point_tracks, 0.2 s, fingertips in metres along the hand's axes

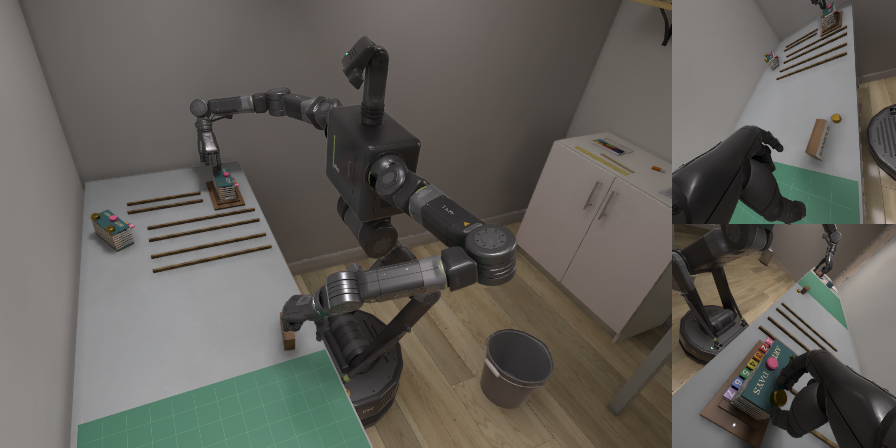R -476 -225 1714, -7 80 59, 40 57 -72, 30, tips 14 24 124, 24 69 125, 6 69 125, -10 40 66, -21 39 60. L -81 253 1054, -6 80 60, 89 32 -33, 52, tips 15 -1 124, 15 -93 125, 6 -44 74, -9 -40 66, -21 -39 60. Base. Camera 1811, 6 -79 -61
0: (211.0, 137.7, 1.643)
1: (212.8, 162.8, 1.732)
2: (215.3, 168.7, 1.696)
3 thumb: (0.014, 0.024, 0.124)
4 index: (0.024, 0.069, 0.125)
5 middle: (0.006, 0.069, 0.125)
6 ring: (-0.010, 0.040, 0.066)
7 little: (-0.021, 0.039, 0.060)
10: (302.4, 292.9, 0.982)
11: (314.6, 333.7, 1.042)
12: (288.8, 321.8, 1.066)
13 thumb: (0.015, -0.001, 0.124)
14 index: (0.015, -0.093, 0.125)
15 middle: (0.006, -0.044, 0.074)
16 ring: (-0.009, -0.040, 0.066)
17 little: (-0.021, -0.039, 0.060)
base: (0.000, 0.000, 0.000)

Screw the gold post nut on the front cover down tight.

0: (210.4, 137.5, 1.641)
1: (210.4, 163.0, 1.727)
2: (217.2, 167.9, 1.700)
3 thumb: (0.015, 0.024, 0.124)
4 index: (0.024, 0.068, 0.125)
10: (302.3, 293.1, 0.982)
11: (314.6, 333.8, 1.042)
12: (288.7, 321.9, 1.066)
13 thumb: (0.015, 0.000, 0.124)
